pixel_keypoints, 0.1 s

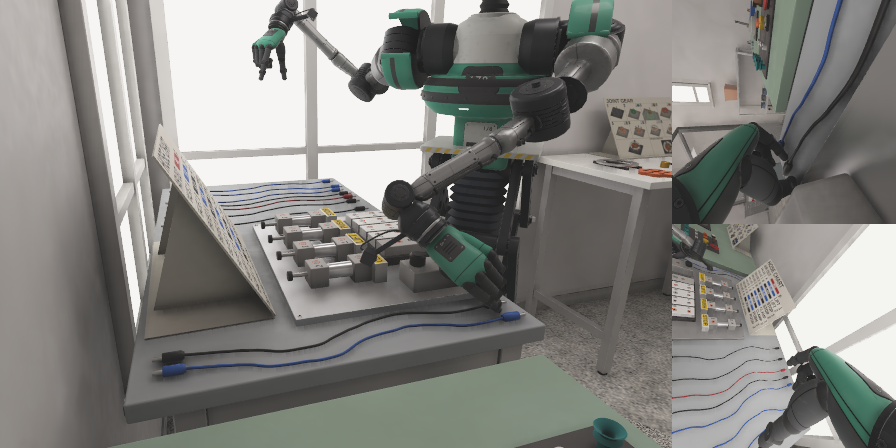R -183 -429 1320, 0 95 31, -46 28 -85, 72, tips 15 -12 123, 15 105 124, 6 44 75, -10 40 66, -21 39 60. L 249 127 747, 65 64 41, -29 -29 91, 13, tips 14 -27 124, 15 -67 125, 6 -43 74, -10 -40 66, -22 -39 60. Base. Camera 365, 0 -95 -31

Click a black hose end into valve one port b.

R435212500t500500500i500500500m500500500r500500500l500500500 L610549502642609505656624499t501500500i500500500m500500499r500500500l500500500
